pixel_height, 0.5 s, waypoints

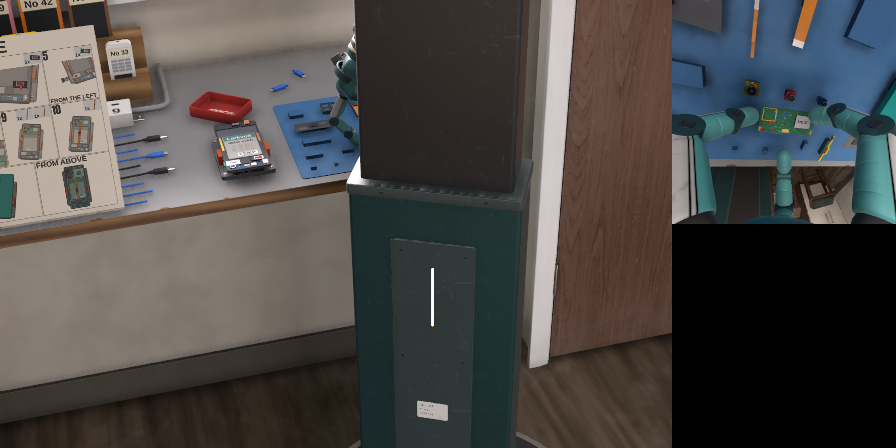R 33 962 1731, 21 98 0, 98 -21 -2, 62, tips 0 -39 146, 34 20 146, -34 20 146. Base. Camera 979, -3 55 83, 100 5 0

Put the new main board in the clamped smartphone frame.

R384134016500501501499t500500500i500500500m500500500 B500500500
